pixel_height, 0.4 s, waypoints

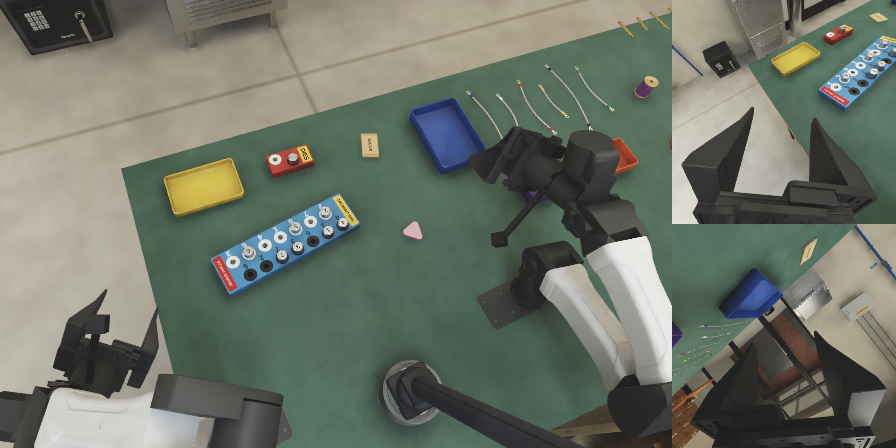R 317 733 482, -41 41 82, -86 -47 -19, 75. L -268 736 211, 4 47 88, 91 35 -23, 75. Camera 870, 5 90 44, 100 -6 0

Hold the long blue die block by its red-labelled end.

R481166134496493501500 L129304132500502500500
